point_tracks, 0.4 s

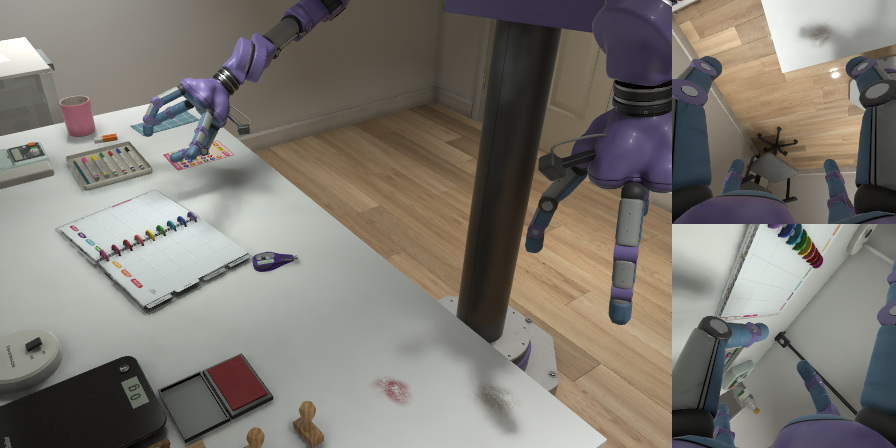R -381 -179 1339, -68 72 -14, -51 -60 -62, 62, tips 0 -41 179, 146 0 158, 0 41 179, -145 0 159. L 347 33 714, 17 85 49, -87 -10 47, 195, tips 0 110 179, 110 0 179, 0 -110 179, -110 0 179. Camera 726, -1 -84 -55
0: (201.4, 104.3, 1.356)
1: (175.3, 154.3, 1.365)
2: (149.9, 129.0, 1.314)
3: (0.000, -0.041, 0.179)
4: (0.146, 0.000, 0.158)
5: (0.000, 0.041, 0.179)
6: (-0.145, 0.000, 0.159)
10: (638.0, 158.4, 0.655)
11: (535.6, 240.1, 0.765)
12: (738.7, 263.0, 0.663)
13: (0.000, 0.110, 0.179)
14: (0.110, 0.000, 0.179)
15: (0.000, -0.110, 0.179)
16: (-0.110, 0.000, 0.179)

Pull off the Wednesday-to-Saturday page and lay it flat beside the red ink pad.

0: (190.3, 101.2, 1.325)
1: (175.4, 155.7, 1.357)
2: (142.9, 135.6, 1.315)
6: (-0.146, 0.000, 0.158)
10: (638.0, 158.4, 0.655)
11: (535.5, 240.1, 0.765)
12: (738.5, 263.1, 0.663)
